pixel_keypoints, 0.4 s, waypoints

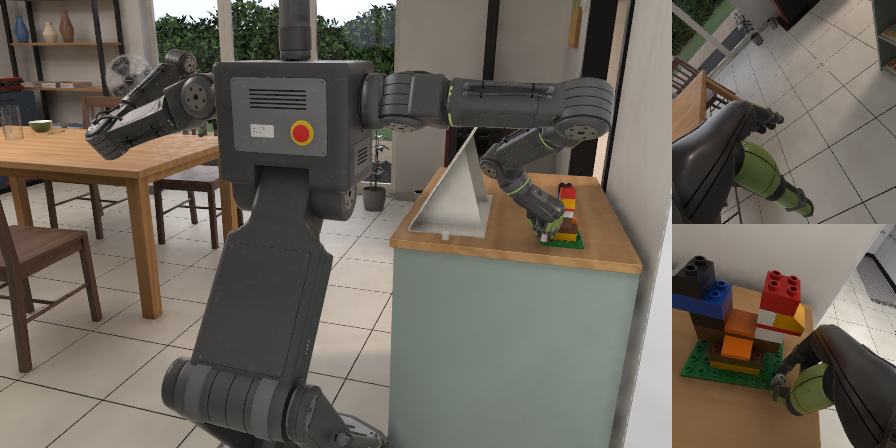R 497 23 1296, 19 80 57, 85 15 -50, 3, tips 15 33 124, 16 58 125, 6 45 62, -10 43 56, -22 42 51. L -369 -279 1625, 1 95 31, -35 29 -89, 96, tips 15 12 123, 21 -106 124, 4 -106 125, -13 -107 122, -28 -104 102. Base. Camera 1265, 0 -95 -31

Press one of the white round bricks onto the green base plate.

R708450503704513501711514504t502519493i503482492m500500500r500499500l501500500 L373297500365363500386355500 B500500500
